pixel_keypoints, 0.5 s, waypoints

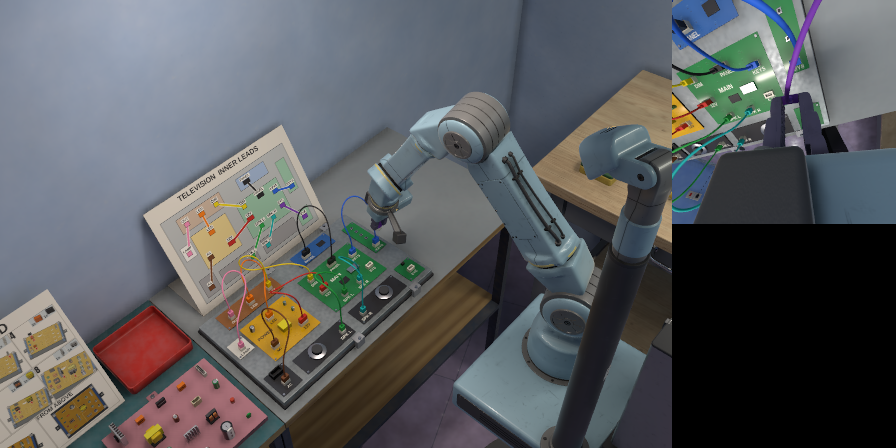R 95 0 1686, -11 52 85, 81 -46 38, 15. Base. Camera 1343, -7 -70 -71

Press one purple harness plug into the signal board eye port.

R555522499531547503537540501 B500500500
